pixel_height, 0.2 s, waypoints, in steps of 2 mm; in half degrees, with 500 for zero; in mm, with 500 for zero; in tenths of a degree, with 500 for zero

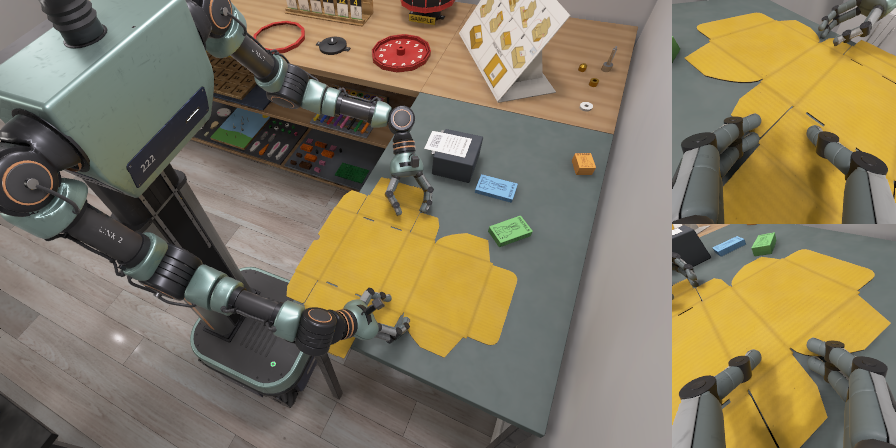R 29 917 408, 67 62 42, 44 13 -89, 50, tips 0 -34 145, 12 33 146, -12 34 147. L 98 917 701, 5 61 -79, -98 -13 -15, 51, tips 0 34 146, 12 -33 147, -12 -35 147. Base. Camera 1764, -9 81 58, 99 11 0

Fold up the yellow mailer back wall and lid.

R390310422501500501501t500500500i500500500m500500500 L407209422500501502499t500500500i500500500m500503500
